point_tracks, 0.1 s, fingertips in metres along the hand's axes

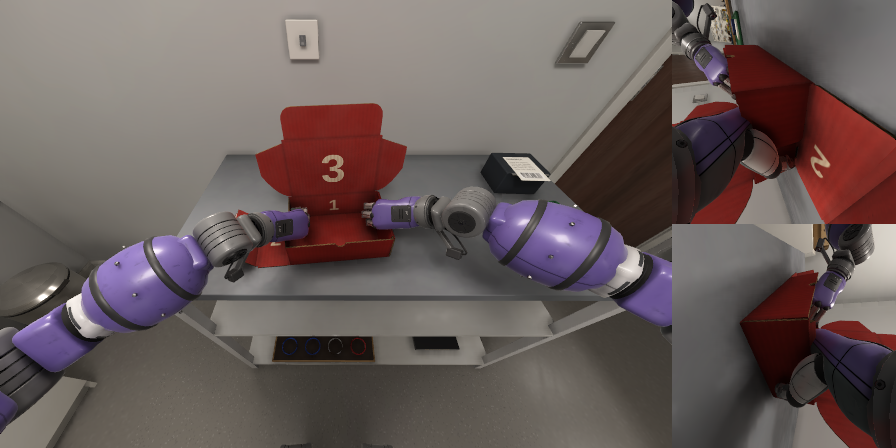R 112 -18 573, -6 -10 99, -100 6 -6, 10, tips 14 38 122, 21 64 125, 4 63 125, -12 61 121. L -112 -8 570, -17 -24 96, -99 1 -17, 0, tips 17 -40 124, 22 -52 125, 3 -51 124, -12 -50 120. Base. Head 0 48. Camera 442, 0 -67 -74
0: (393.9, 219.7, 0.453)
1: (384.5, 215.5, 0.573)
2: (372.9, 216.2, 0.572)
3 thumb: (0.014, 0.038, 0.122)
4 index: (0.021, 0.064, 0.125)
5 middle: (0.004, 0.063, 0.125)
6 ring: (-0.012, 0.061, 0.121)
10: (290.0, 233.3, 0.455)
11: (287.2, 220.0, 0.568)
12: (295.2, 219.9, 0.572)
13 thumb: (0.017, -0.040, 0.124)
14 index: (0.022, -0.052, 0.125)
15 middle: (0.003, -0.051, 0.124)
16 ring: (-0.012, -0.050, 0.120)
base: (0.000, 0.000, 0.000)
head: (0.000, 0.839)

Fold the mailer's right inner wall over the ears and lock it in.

0: (393.2, 225.4, 0.468)
1: (382.4, 220.4, 0.587)
2: (374.8, 220.9, 0.586)
3 thumb: (0.017, 0.045, 0.120)
4 index: (0.021, 0.059, 0.123)
5 middle: (0.004, 0.058, 0.124)
6 ring: (-0.012, 0.060, 0.121)
10: (290.1, 243.4, 0.468)
11: (287.9, 224.2, 0.578)
12: (295.7, 224.1, 0.581)
13 thumb: (0.020, -0.076, 0.104)
14 index: (0.019, -0.031, 0.114)
15 middle: (0.004, -0.044, 0.120)
16 ring: (-0.012, -0.048, 0.119)
